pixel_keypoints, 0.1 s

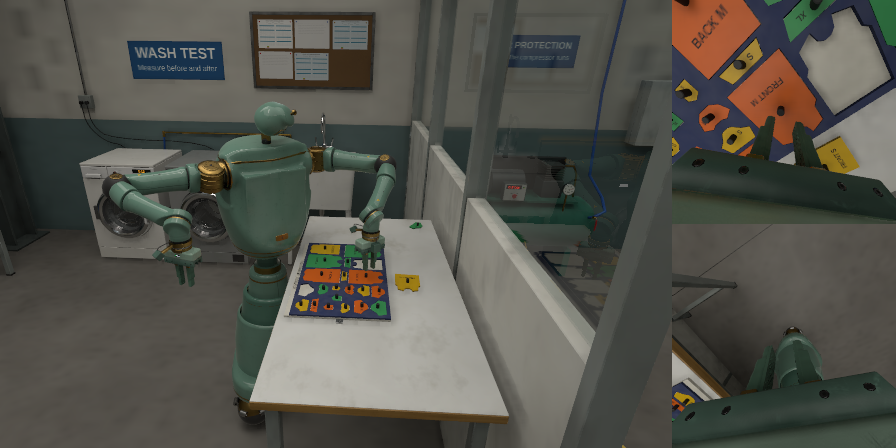R -491 189 1354, -1 92 39, -95 -13 29, 26. L 129 165 1605, -1 93 38, 83 -20 52, 26. Base. Camera 827, 1 -92 -39

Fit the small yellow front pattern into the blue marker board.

R346535500 L542516494545556494536561494 B500500500
